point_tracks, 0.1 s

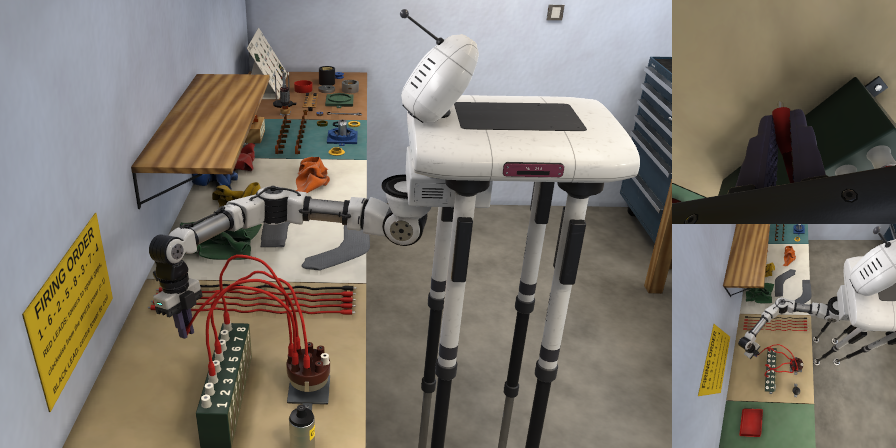R -371 265 1727, 12 92 38, 58 -38 73, 12. Base. Camera 1202, 0 -87 -49
0: (175.2, 287.2, 1.681)
1: (180.3, 333.1, 1.715)
2: (189.9, 326.8, 1.738)
base: (0.000, 0.000, 0.000)

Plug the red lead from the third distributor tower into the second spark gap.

0: (166.8, 294.2, 1.638)
1: (177.2, 342.0, 1.662)
2: (183.9, 338.2, 1.676)
